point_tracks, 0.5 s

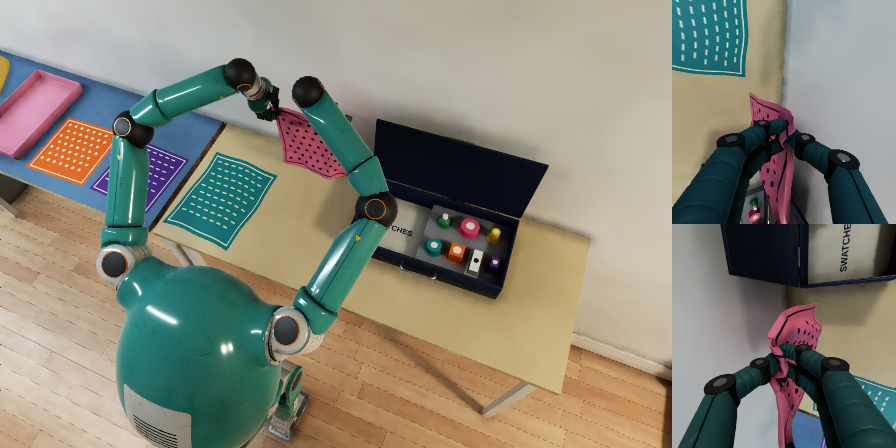R -14 -266 1280, 20 11 97, -32 95 -4, 0, tips 0 -11 144, 12 2 145, -12 1 146. L -172 -319 1321, 20 10 97, 33 -94 3, 0, tips 0 8 145, 12 -5 147, -12 -3 147. Base. Camera 1329, -4 -50 -87
0: (319.3, 109.4, 1.164)
1: (331.0, 121.0, 1.281)
2: (328.6, 128.0, 1.280)
3: (0.000, -0.011, 0.144)
4: (0.012, 0.002, 0.145)
5: (-0.012, 0.001, 0.146)
10: (257.5, 92.3, 1.204)
11: (274.3, 105.1, 1.321)
12: (271.9, 111.8, 1.320)
13: (0.000, 0.008, 0.145)
14: (0.012, -0.005, 0.147)
15: (-0.012, -0.003, 0.147)
base: (0.000, 0.000, 0.000)

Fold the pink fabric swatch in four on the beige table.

0: (319.4, 109.5, 1.164)
1: (331.0, 121.1, 1.281)
2: (328.7, 128.0, 1.280)
3: (0.000, 0.014, 0.130)
4: (0.012, -0.017, 0.135)
5: (-0.012, -0.020, 0.134)
13: (0.000, -0.019, 0.129)
14: (0.012, 0.018, 0.134)
15: (-0.012, 0.018, 0.134)
